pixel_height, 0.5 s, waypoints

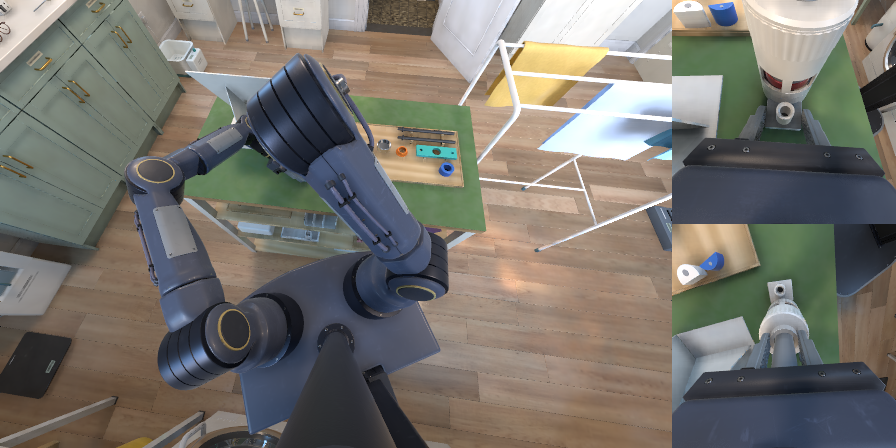R -60 556 469, 0 100 -1, -29 -1 -96, 39. L -120 680 485, 69 70 -18, -25 0 -97, 51. Base. Camera 698, 0 92 38, 100 0 0

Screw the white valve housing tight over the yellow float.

R316151142501503500514 L302172016500498501490 B500500500
